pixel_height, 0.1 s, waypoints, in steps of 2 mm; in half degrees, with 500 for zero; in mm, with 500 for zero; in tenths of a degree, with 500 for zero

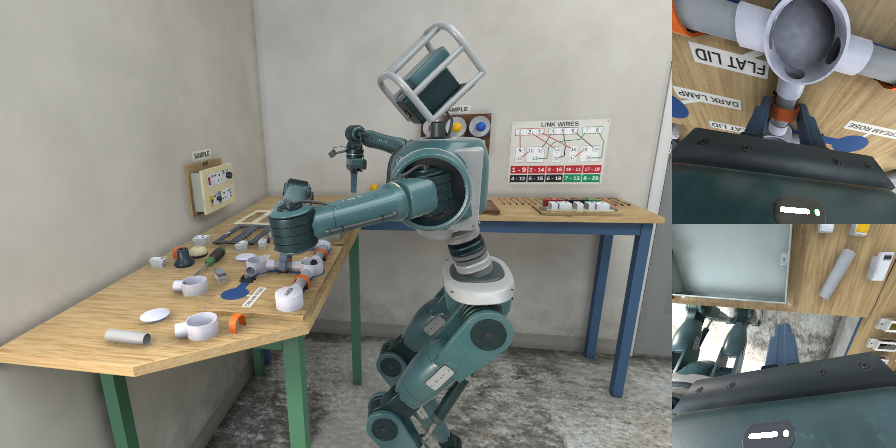R 58 275 1507, -5 100 -1, -10 0 99, 0. L -155 390 1038, -23 97 7, -19 2 -98, 36. Base. Camera 1277, -1 26 96, 100 4 0

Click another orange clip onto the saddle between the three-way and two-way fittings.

R352188501500500500500 L286263442497500497464 B500500500
